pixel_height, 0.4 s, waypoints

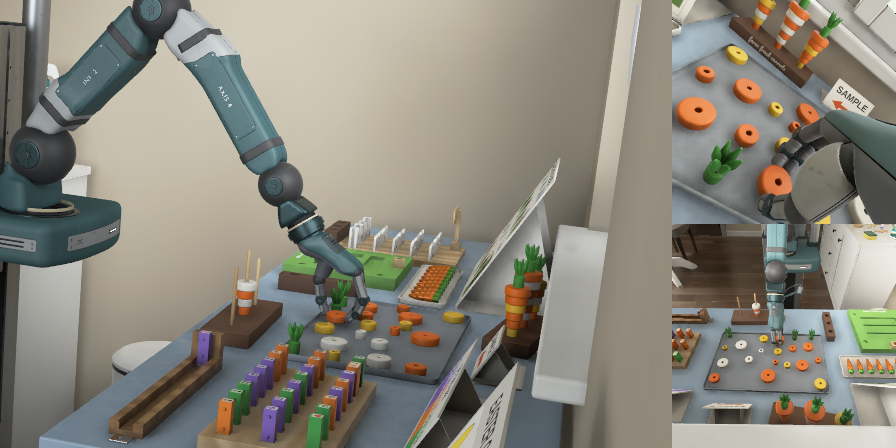R 51 489 1849, 3 100 8, 93 0 -38, 30, tips 15 25 124, 24 69 125, 7 71 125. Base. Camera 515, 2 18 98, 100 -10 0

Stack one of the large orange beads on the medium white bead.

R281245140500518499485t501512497i499494498m500494498
